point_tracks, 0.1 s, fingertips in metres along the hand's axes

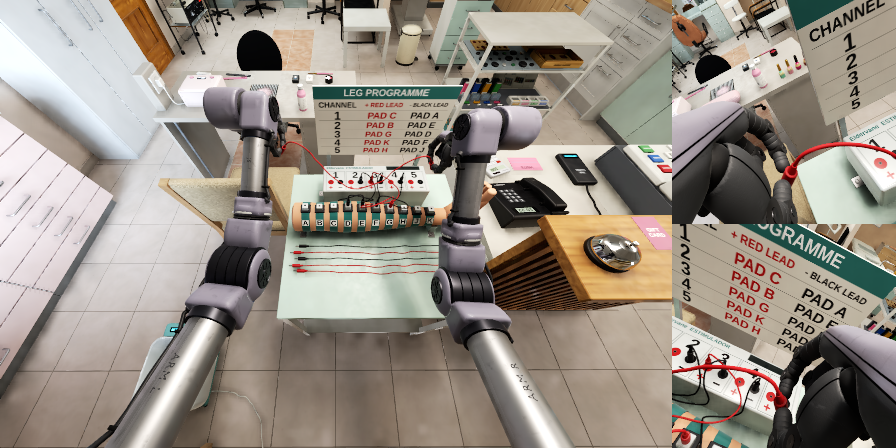R 268 -162 627, -20 53 83, 5 -84 54, 1, tips 16 35 108, 22 56 110, 5 45 64, -12 42 57, -28 40 52. L -161 -212 658, 20 53 82, 3 83 -55, 0, tips 15 -39 108, 22 -60 109, 5 -45 64, -12 -43 57, -28 -40 52. Base. Head 0 60. Camera 1579, 0 -50 -87
0: (459.1, 127.7, 0.527)
1: (431.5, 167.9, 0.621)
2: (430.2, 162.7, 0.632)
3 thumb: (0.016, 0.035, 0.108)
4 index: (0.022, 0.056, 0.110)
5 middle: (0.005, 0.045, 0.064)
6 ring: (-0.012, 0.042, 0.057)
7 little: (-0.028, 0.040, 0.052)
10: (260.8, 112.3, 0.559)
11: (279.7, 153.0, 0.652)
12: (280.4, 148.5, 0.663)
13 thumb: (0.015, -0.039, 0.108)
14 index: (0.022, -0.060, 0.109)
15 middle: (0.005, -0.045, 0.064)
16 ring: (-0.012, -0.043, 0.057)
17 little: (-0.028, -0.040, 0.052)
base: (0.000, 0.000, 0.000)
head: (0.002, 1.048)

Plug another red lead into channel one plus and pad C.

0: (459.2, 127.6, 0.527)
1: (431.6, 167.8, 0.621)
2: (430.3, 162.7, 0.632)
3 thumb: (0.017, 0.039, 0.107)
4 index: (0.022, 0.052, 0.107)
10: (260.8, 112.2, 0.559)
11: (279.7, 152.9, 0.652)
12: (280.5, 148.4, 0.663)
13 thumb: (0.016, -0.044, 0.106)
14 index: (0.022, -0.057, 0.108)
15 middle: (0.005, -0.044, 0.063)
16 ring: (-0.012, -0.042, 0.056)
17 little: (-0.027, -0.039, 0.051)
base: (0.037, 0.024, -0.001)
head: (0.005, 1.048)
